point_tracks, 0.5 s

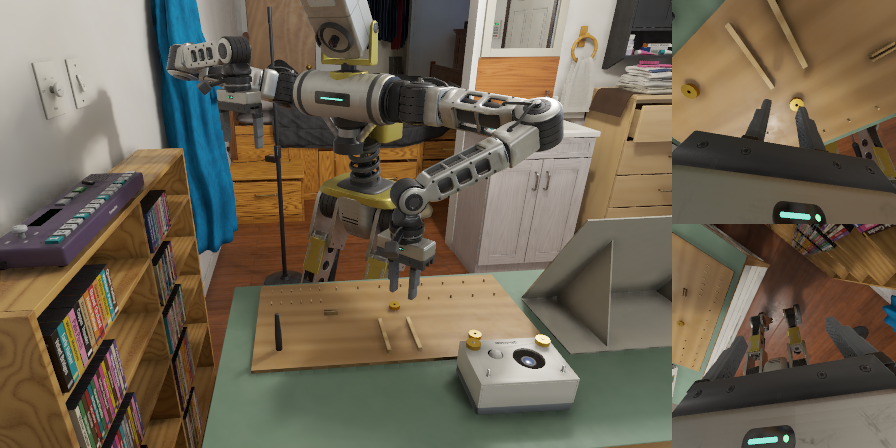R -234 -211 1091, 0 92 40, -78 -25 58, 110. L 142 138 921, 1 92 40, -76 -25 60, 35. Base. Camera 569, 0 -92 -40
0: (237.2, 89.2, 1.043)
1: (259.2, 142.6, 1.053)
2: (225.4, 135.5, 1.128)
10: (405.2, 237.0, 0.873)
11: (391.1, 283.8, 0.938)
12: (413.4, 292.7, 0.905)
base: (0.000, 0.000, 0.000)

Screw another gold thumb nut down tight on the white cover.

0: (237.2, 89.2, 1.043)
1: (259.2, 142.6, 1.053)
2: (225.4, 135.5, 1.129)
10: (396.4, 240.1, 0.904)
11: (380.9, 286.6, 0.963)
12: (406.6, 292.2, 0.942)
